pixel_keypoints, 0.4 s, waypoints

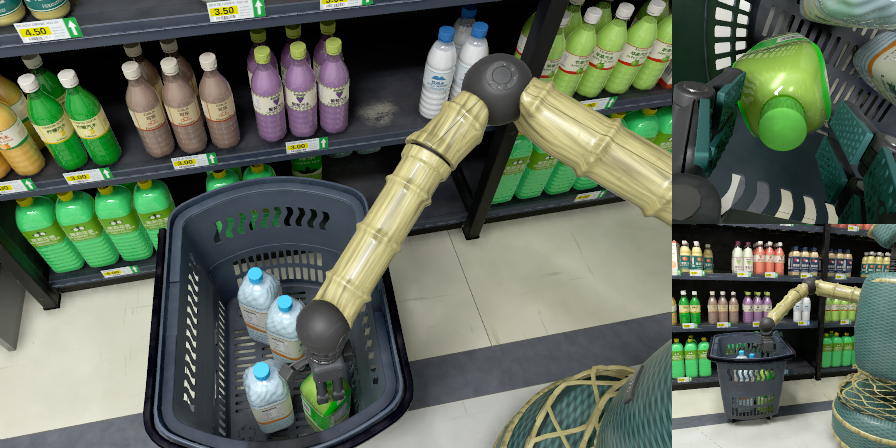R -20 298 1046, 0 58 81, -23 -79 57, 66. Camera 1353, 0 -58 -81

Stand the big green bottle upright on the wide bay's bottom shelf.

R488691500492744511486710490
